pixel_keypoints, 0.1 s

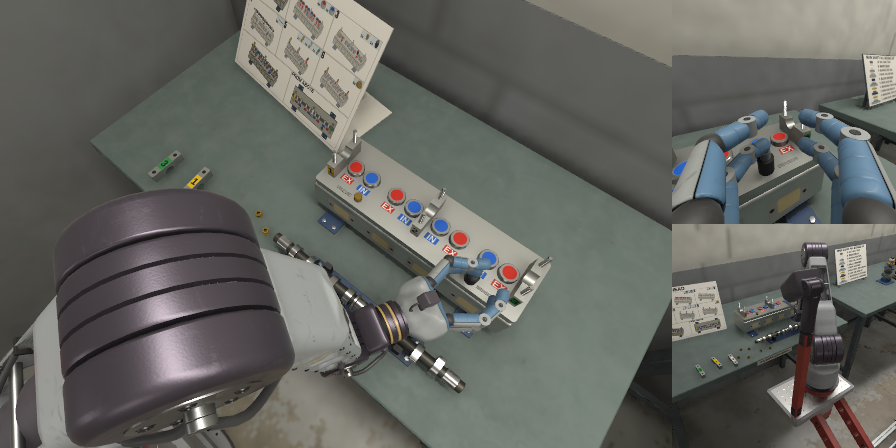R 236 94 595, 93 -32 16, 36 84 -41, 33, tips 19 -25 147, 18 24 147, -18 24 147, -18 -25 147. Base. Camera 1639, -1 -42 -91

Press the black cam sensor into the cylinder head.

R579630512t500500500i500500500m500501500r500500500
